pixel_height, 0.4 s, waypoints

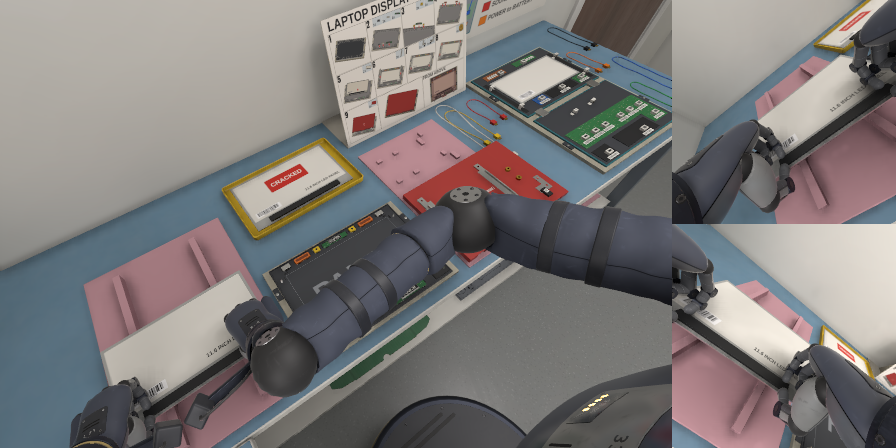R -168 591 177, -7 100 1, -62 -5 79, 2, tips 17 34 106, 19 59 109, 6 45 63, -10 43 56, -22 42 51. L -314 593 74, 2 100 7, 53 5 -85, 2, tips 17 -35 106, 18 -59 108, 7 -45 63, -10 -43 56, -22 -42 50. Base. Camera 634, -4 82 58, 100 5 0

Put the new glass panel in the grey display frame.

R333290049500503500498t503520487i504480486m500500500r500500500l500500500 L242349050499502501498t503480487i505520486m500501500r500500500l500500500 B500500500
